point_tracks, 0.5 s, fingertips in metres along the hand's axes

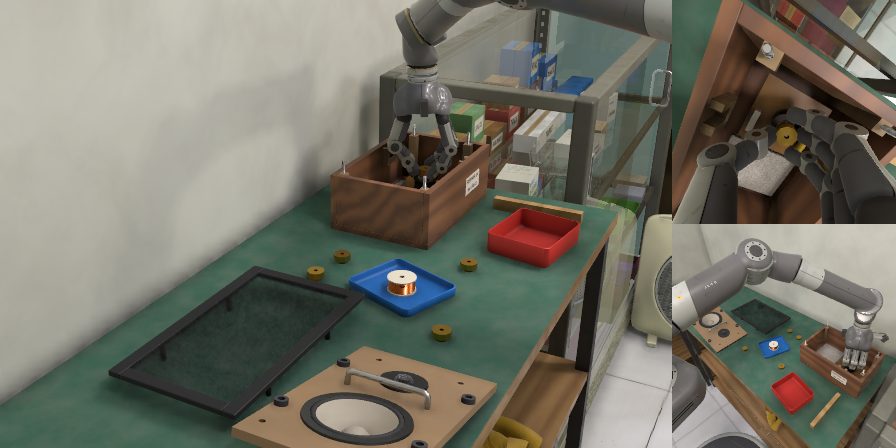R 176 -117 1733, 6 91 41, 100 -4 -6, 22, tips 0 -20 175, 30 12 175, 0 25 178, -30 12 175. Base. Camera 683, -1 -91 -41
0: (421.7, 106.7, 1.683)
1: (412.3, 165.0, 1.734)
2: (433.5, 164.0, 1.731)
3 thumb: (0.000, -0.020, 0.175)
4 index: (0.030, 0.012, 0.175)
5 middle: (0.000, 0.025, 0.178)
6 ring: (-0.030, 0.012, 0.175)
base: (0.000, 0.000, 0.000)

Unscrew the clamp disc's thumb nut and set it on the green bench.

0: (425.0, 107.4, 1.677)
1: (421.3, 167.0, 1.720)
2: (427.3, 162.1, 1.741)
3 thumb: (0.000, -0.013, 0.173)
4 index: (0.030, 0.016, 0.177)
5 middle: (0.000, 0.015, 0.177)
6 ring: (-0.030, 0.016, 0.177)
